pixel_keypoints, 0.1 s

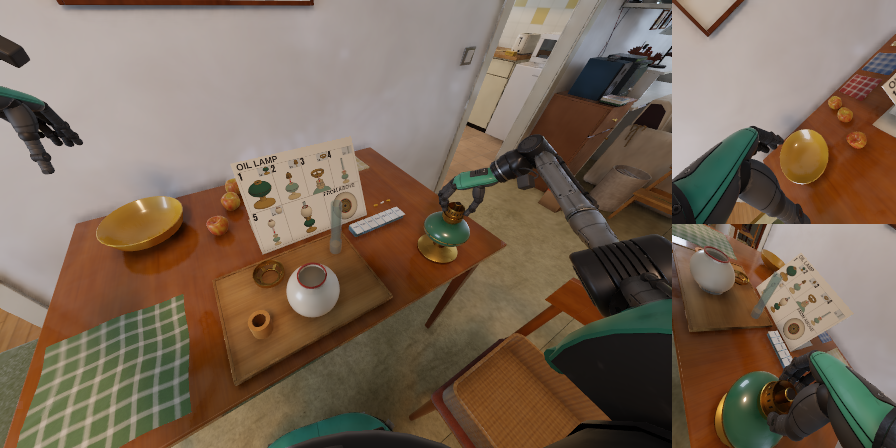R 350 -44 688, -1 72 69, -91 -30 29, 44, tips 15 17 124, 21 76 125, 4 76 125, -12 74 121, -28 77 109. L -535 -139 458, -1 72 70, 34 66 -67, 96, tips 15 12 123, 21 -106 124, 4 -106 125, -13 -107 122, -28 -104 102. Base. Head -15 41. Camera 627, 1 -72 -70

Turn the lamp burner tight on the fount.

R634426506627482508608475503t501514498i500494500m500498500r500498500l500496500 B500500500
